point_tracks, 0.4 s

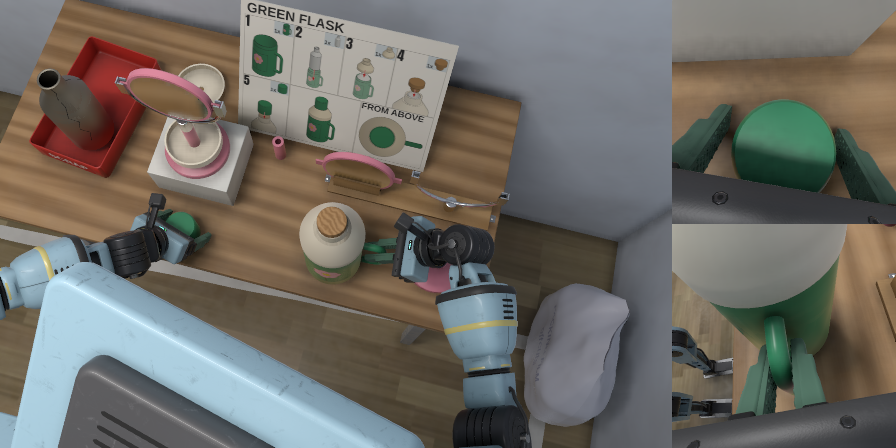R 72 54 1208, -71 8 70, 19 -94 29, 14. L -313 5 1320, 28 -23 93, 86 50 -14, 88. Base. Camera 2024, 0 -29 -96
0: (423.4, 248.0, 1.125)
1: (370.9, 259.4, 1.203)
2: (373.9, 242.7, 1.213)
10: (153.7, 239.9, 1.208)
11: (206.6, 238.4, 1.313)
12: (164.2, 212.7, 1.328)
base: (0.000, 0.000, 0.000)

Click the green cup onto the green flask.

0: (423.4, 248.0, 1.125)
1: (371.5, 256.1, 1.205)
2: (373.3, 245.9, 1.211)
10: (153.7, 239.9, 1.208)
11: (199.9, 234.3, 1.315)
12: (170.8, 216.7, 1.325)
